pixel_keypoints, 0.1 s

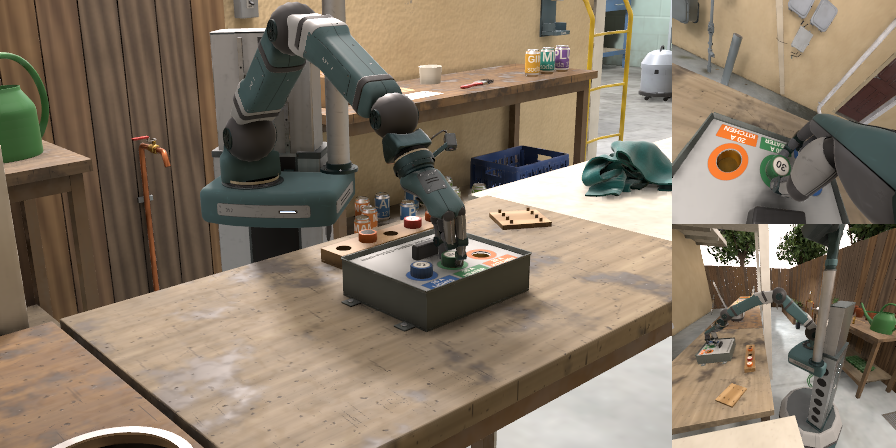R 181 47 1271, 20 92 34, 29 27 -92, 14, tips 7 26 124, 15 67 125, 6 43 64. Base. Camera 511, -3 -95 -30

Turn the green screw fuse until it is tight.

R593440500612541494615548504t515529490i504474490m500501499 B500500500
